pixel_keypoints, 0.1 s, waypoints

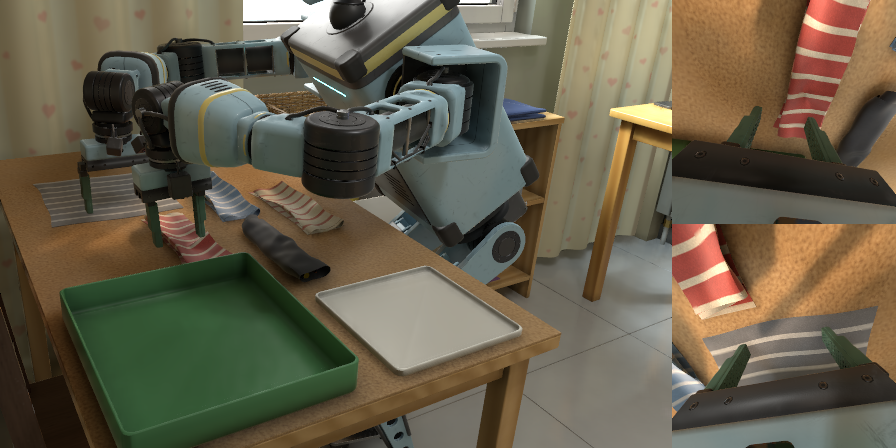R -408 -42 1261, -5 92 39, -85 17 -50, 100. L -254 15 1082, 1 91 42, 86 -22 47, 60. Base. Camera 506, 5 -92 -40

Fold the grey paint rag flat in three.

R278361498314447498250460498 L330393507364488508317506509 B499500500
